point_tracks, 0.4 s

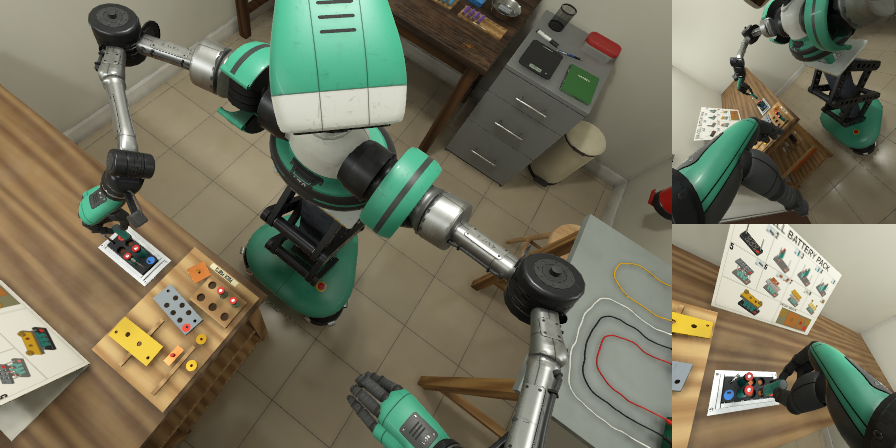R -501 9 788, -15 39 91, -91 32 -28, 3, tips 15 35 124, 15 62 125, 7 45 63, -10 42 56, -22 41 51. L 91 303 567, -15 39 91, 66 72 -20, 96, tips 15 12 123, 21 -106 124, 4 -106 125, -13 -107 122, -28 -104 102. Base. Camera 1798, 14 -39 -91
0: (89.8, 204.2, 0.678)
1: (121.4, 225.4, 0.791)
2: (110.4, 228.7, 0.784)
3: (0.015, 0.035, 0.124)
4: (0.015, 0.062, 0.125)
5: (0.007, 0.045, 0.063)
6: (-0.010, 0.042, 0.056)
7: (-0.022, 0.041, 0.051)
10: (416.8, 414.9, 0.459)
11: (415.0, 436.7, 0.556)
12: (366.3, 378.1, 0.579)
13: (0.015, 0.012, 0.123)
14: (0.021, -0.106, 0.124)
15: (0.004, -0.106, 0.125)
16: (-0.013, -0.107, 0.122)
17: (-0.028, -0.104, 0.102)
base: (0.000, 0.000, 0.000)

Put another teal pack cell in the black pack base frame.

0: (98.0, 216.0, 0.712)
1: (125.6, 234.3, 0.824)
2: (116.5, 237.0, 0.818)
3: (0.016, 0.046, 0.120)
4: (0.017, 0.051, 0.122)
7: (-0.021, 0.040, 0.051)
10: (416.8, 415.0, 0.459)
11: (415.0, 436.8, 0.556)
12: (366.2, 378.2, 0.579)
